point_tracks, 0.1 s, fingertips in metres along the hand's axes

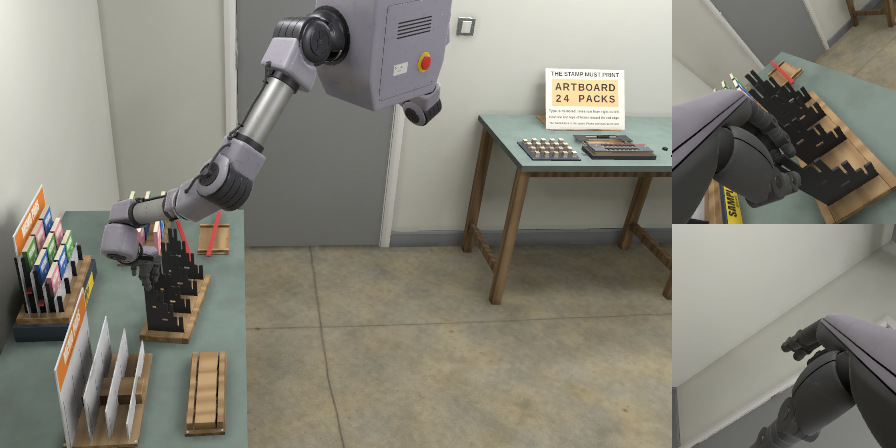R -56 -601 2177, -31 42 85, -74 -67 6, 96, tips 15 -12 123, 26 105 124, 5 106 125, -16 106 122, -40 102 103. L -475 148 1717, -3 83 56, -8 55 -83, 15, tips 15 -32 124, 22 -62 125, 5 -61 125, -12 -62 122, -31 -63 110. Base. Camera 1189, 6 -87 -50
0: (328.9, 12.5, 2.075)
1: (330.9, 49.5, 2.174)
2: (304.5, 26.1, 2.181)
3 thumb: (0.015, -0.012, 0.123)
4 index: (0.026, 0.105, 0.124)
5 middle: (0.005, 0.106, 0.125)
6 ring: (-0.016, 0.106, 0.122)
7 little: (-0.040, 0.102, 0.103)
10: (143.5, 242.7, 1.650)
11: (147.3, 285.1, 1.702)
12: (151.5, 276.6, 1.731)
13 thumb: (0.015, -0.032, 0.124)
14 index: (0.022, -0.062, 0.125)
15 middle: (0.005, -0.061, 0.125)
16 ring: (-0.012, -0.062, 0.122)
17 little: (-0.031, -0.063, 0.110)
base: (0.000, 0.000, 0.000)

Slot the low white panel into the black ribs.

0: (328.9, 12.5, 2.075)
1: (330.8, 49.6, 2.174)
2: (304.5, 26.1, 2.181)
10: (143.0, 237.9, 1.643)
11: (146.8, 280.5, 1.696)
12: (151.1, 272.1, 1.724)
17 little: (-0.032, -0.063, 0.110)
